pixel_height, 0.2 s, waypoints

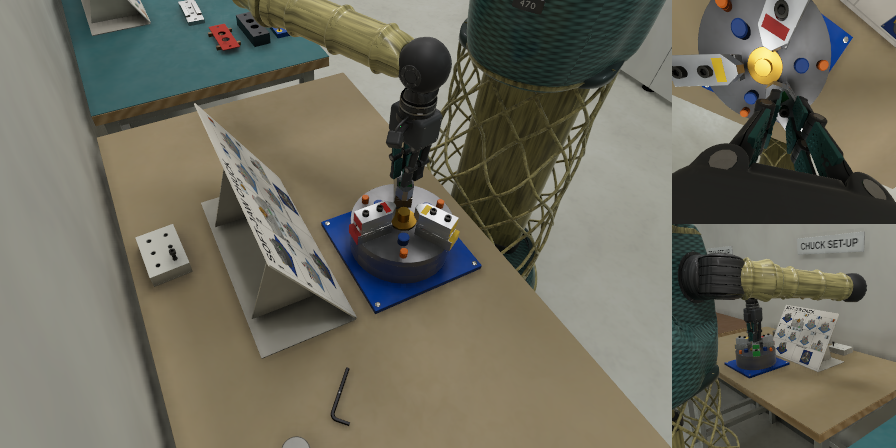R 145 664 705, 0 100 -1, -61 0 79, 18. Base. Camera 832, 1 76 65, 100 -1 0

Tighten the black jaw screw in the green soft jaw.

R406169168500450500500 B500500500
